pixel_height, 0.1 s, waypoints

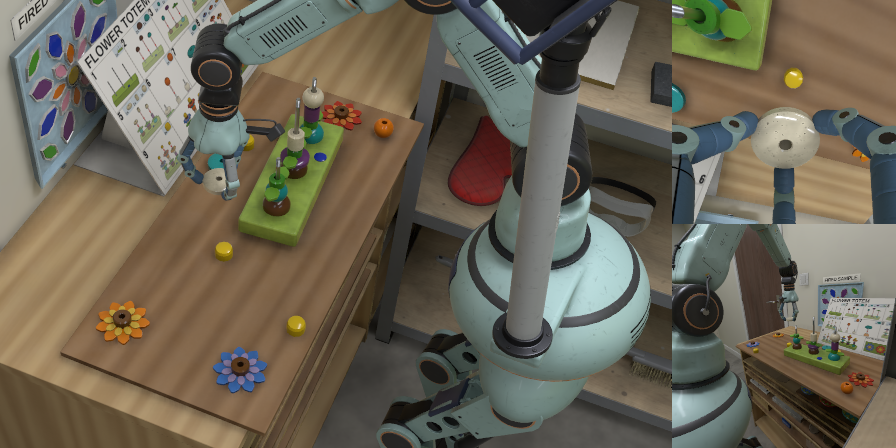R -101 1191 1158, 0 100 0, -56 -1 -83, 48, tips 0 -31 146, 29 17 147, -28 16 146. Base. Camera 1378, 6 74 67, 100 -8 0

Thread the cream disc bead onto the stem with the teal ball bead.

R276146203501500499486t500510497i487491495m512493495 B500500500
